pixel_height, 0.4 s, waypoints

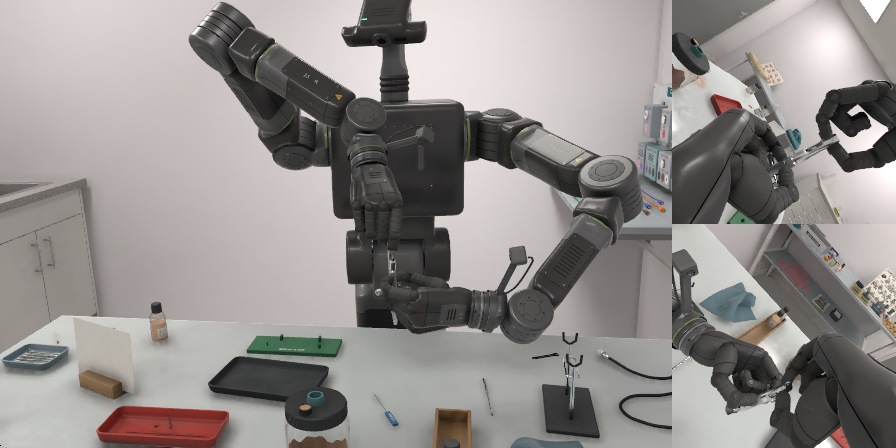R 72 278 929, 3 100 -4, 10 -4 -99, 0, tips 17 35 106, 19 56 108, 7 45 63, -10 43 56, -22 42 51. L 69 325 938, -70 -21 68, 70 -2 72, 0, tips 18 -36 106, 19 -55 108, 7 -45 62, -11 -43 55, -23 -42 51. Base. Camera 502, -1 24 97, 100 4 0

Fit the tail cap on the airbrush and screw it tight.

R389250224501560502499t501508496i502492495m500500500r500500500l501499501 L387276176500500500500t503481489i505520482m500500499r501500500l501500499 B500500501
